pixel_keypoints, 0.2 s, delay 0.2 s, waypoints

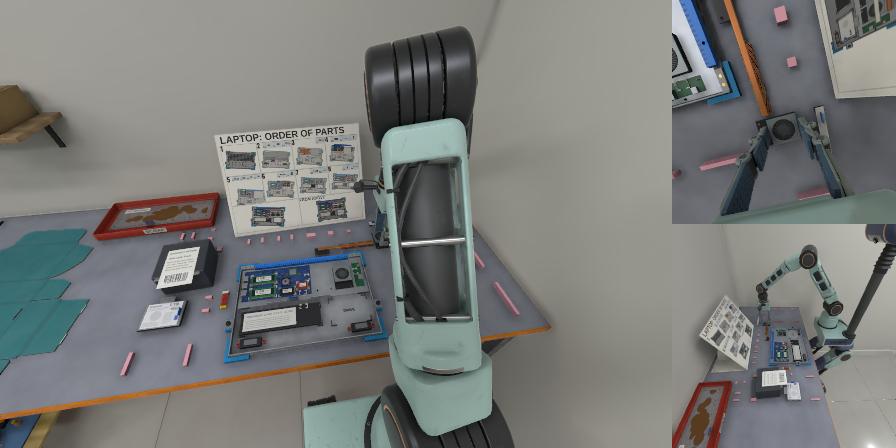R 141 27 779, 0 72 70, -15 -69 71, 48. Base. Camera 1384, 0 -72 -69

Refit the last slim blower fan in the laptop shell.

R550465497547521502542500492 B500500500
